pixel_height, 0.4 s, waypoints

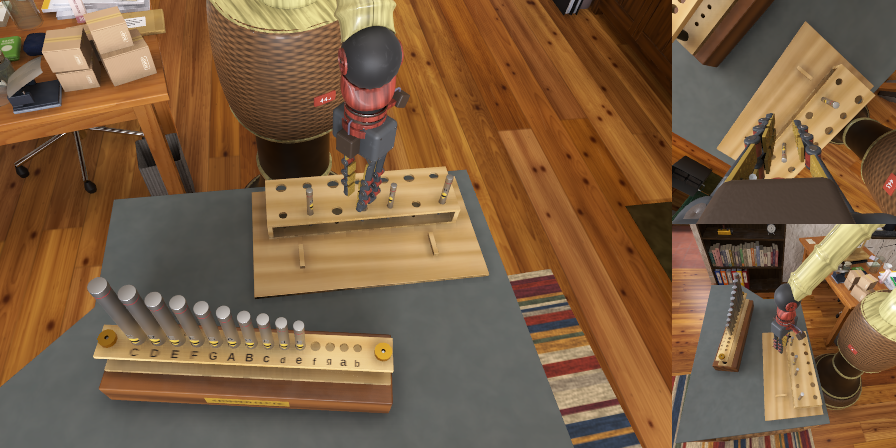R 53 662 551, 0 100 0, -73 0 68, 28. Camera 860, 2 81 59, 100 -2 0

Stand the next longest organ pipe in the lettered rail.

R369168172501478500500
